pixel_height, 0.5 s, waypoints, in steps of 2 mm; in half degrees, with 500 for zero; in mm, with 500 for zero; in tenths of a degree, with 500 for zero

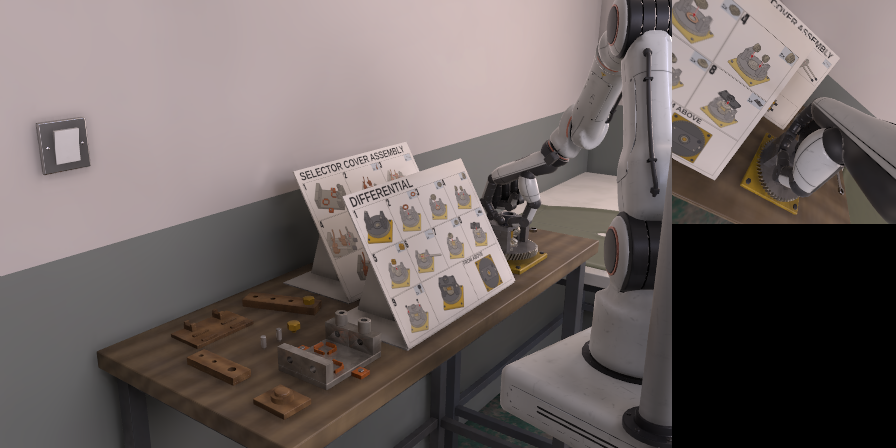R 389 495 1581, -6 100 5, -77 -8 63, 0, tips 25 52 154, 27 80 157, 9 63 99, -14 58 88, -31 58 79. Base. Camera 1457, 0 29 96, 100 2 0

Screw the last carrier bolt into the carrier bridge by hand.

R505225480501500501503t491498500i509502500m500500500r500500499l500500500 B500500500
